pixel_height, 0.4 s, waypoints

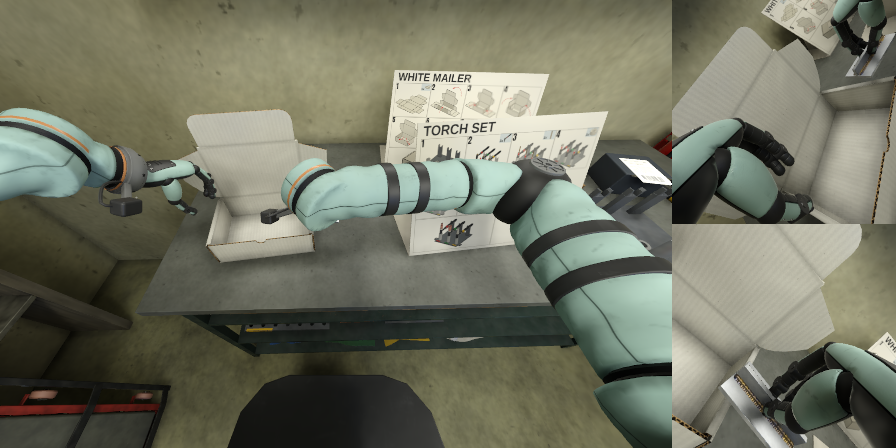R -35 358 332, 1 99 17, 0 -17 99, 0, tips 14 33 104, 20 45 105, 2 43 105. L -260 310 305, 3 100 8, -42 8 -90, 32, tips 13 -17 105, 18 -61 106, 3 -61 105. Base. Head 0 43. Camera 487, 0 78 63, 100 0 0

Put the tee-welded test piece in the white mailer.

R270205109505487501500t498524488i497484492m502491495 L200200177500500500499t500499500i500500500m500500500 B500500500
